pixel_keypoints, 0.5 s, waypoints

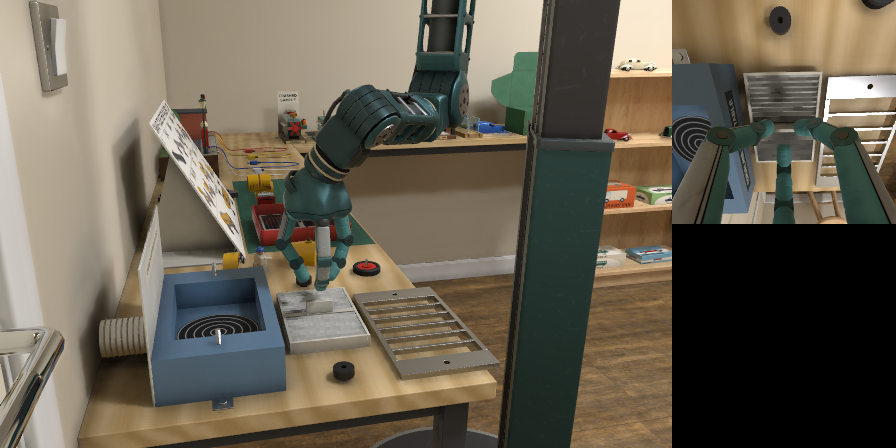R -26 74 850, 0 95 31, 94 10 -31, 28, tips 0 -22 153, 19 11 153, -19 11 152. Base. Camera 401, 0 -95 -30

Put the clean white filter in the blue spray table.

R480456494465573494499579493i500500499m500500500
